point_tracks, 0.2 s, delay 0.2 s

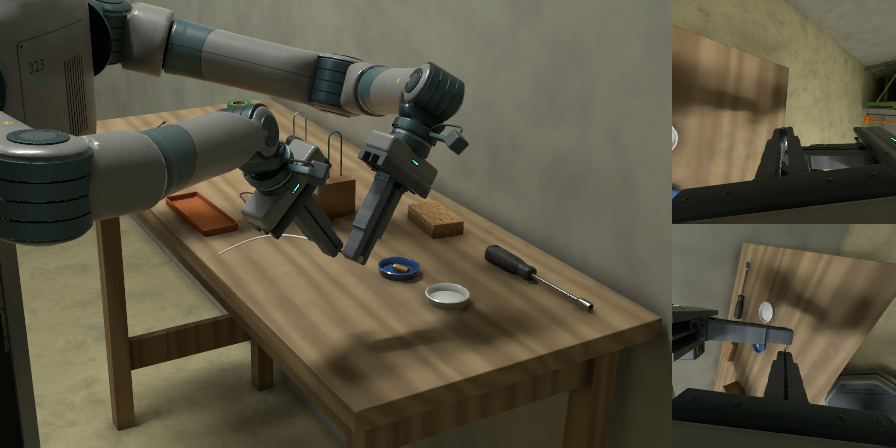R -8 30 1410, 41 55 72, -56 78 -28, 2. L 29 41 1391, -44 89 -8, -55 -34 -76, 11. Camera 708, 2 -92 -39
0: (292.6, 196.3, 1.323)
1: (333.8, 237.8, 1.413)
2: (325.2, 249.9, 1.407)
10: (391.9, 176.9, 1.401)
11: (349.6, 248.3, 1.379)
12: (361.1, 255.1, 1.403)

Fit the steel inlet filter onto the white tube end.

0: (293.9, 196.9, 1.321)
1: (335.5, 239.4, 1.409)
2: (327.7, 250.4, 1.404)
10: (391.0, 177.2, 1.403)
11: (347.8, 248.2, 1.389)
12: (355.2, 252.7, 1.404)
